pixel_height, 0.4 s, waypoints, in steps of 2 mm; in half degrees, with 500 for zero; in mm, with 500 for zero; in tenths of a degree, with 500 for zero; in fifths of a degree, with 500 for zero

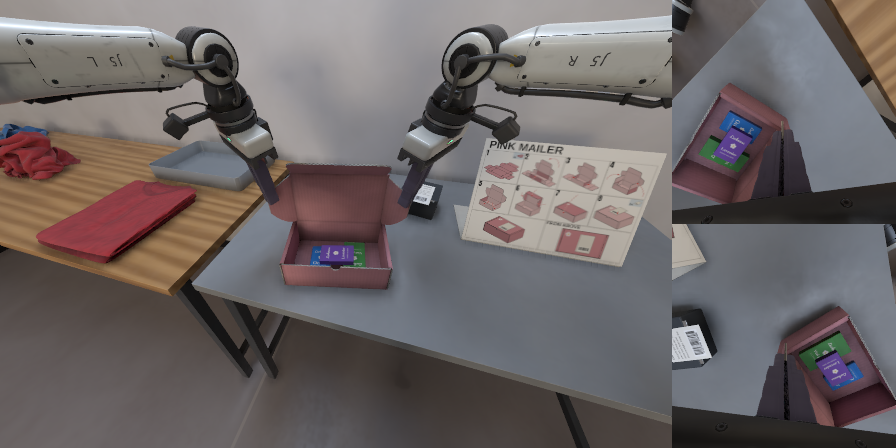R 153 274 407, -10 98 19, -72 7 -69, 2. L -145 275 421, 11 98 19, -66 -7 75, 2. Base. Head 0 40. Camera 1238, 0 64 77, 100 0 0

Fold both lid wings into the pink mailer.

R398205479507540505498 L275203479507458494498 B500500500 E500500
